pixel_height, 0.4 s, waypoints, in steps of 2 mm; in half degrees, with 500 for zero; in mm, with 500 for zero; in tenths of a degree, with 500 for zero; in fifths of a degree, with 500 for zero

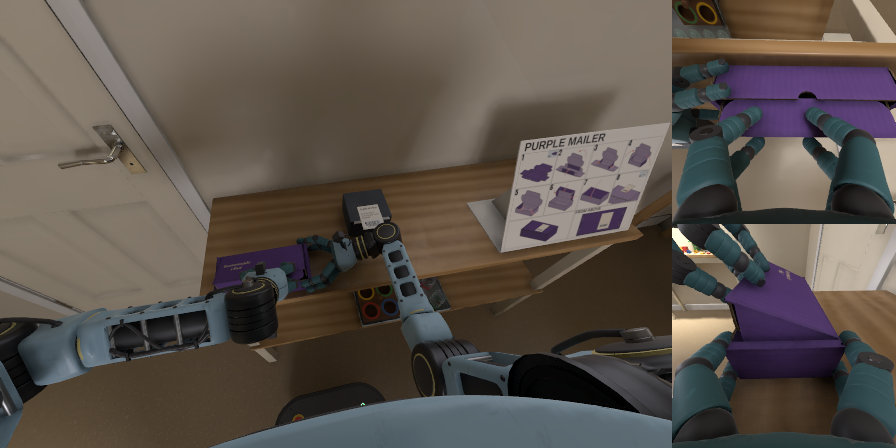R -77 593 315, -94 29 -17, -18 0 98, 108, tips 18 -59 131, 19 66 130, -19 62 131, -19 -59 132. L -146 535 257, -12 77 62, -98 0 -20, 45, tips 18 30 132, 19 -30 131, -19 -30 131, -19 30 131. Base. Head -12 53. Camera 1424, 0 80 60, 100 0 0

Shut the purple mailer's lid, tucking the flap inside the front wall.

R305264415500500500485t501511502i500482505m500481504r500516503 L273283432471500494501t500500500i500500500m500500500r500500501 B500500500
